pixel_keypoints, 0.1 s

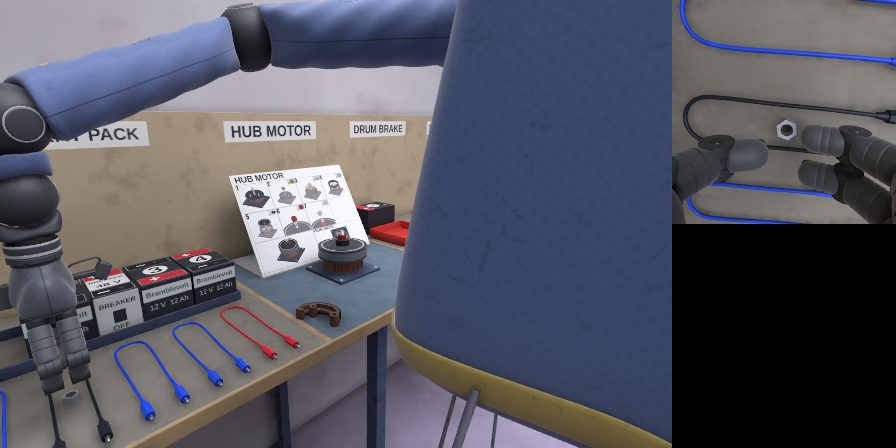R -402 220 533, 2 97 25, 70 17 -69, 23, tips 0 -23 158, 15 22 160, -15 22 160. Base. Camera 386, -2 -97 -25

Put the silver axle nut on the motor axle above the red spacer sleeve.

R214615505228717503233734509t500500500i500500500m500499500
